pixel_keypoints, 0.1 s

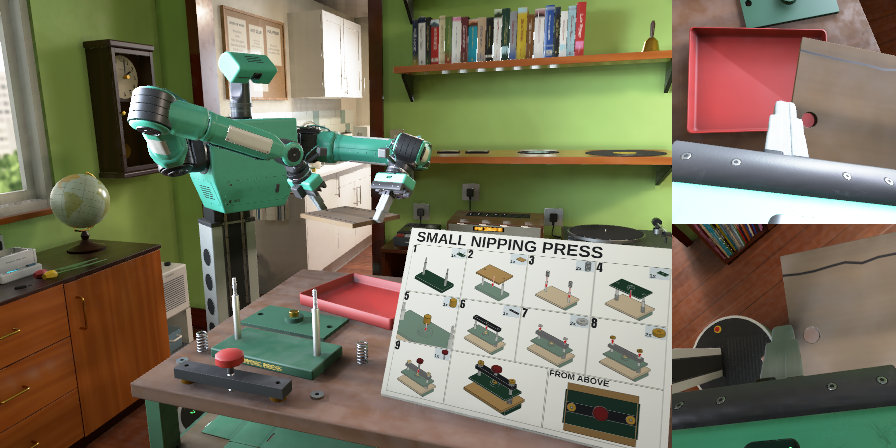R -41 -48 1597, 45 72 54, 64 17 -75, 0. L 112 -18 1411, -40 89 -21, -63 -11 77, 0. Base. Camera 483, -3 -98 -21

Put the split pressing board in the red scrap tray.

R467427494485474493489474492 L557430501534488506541490502 B489540486
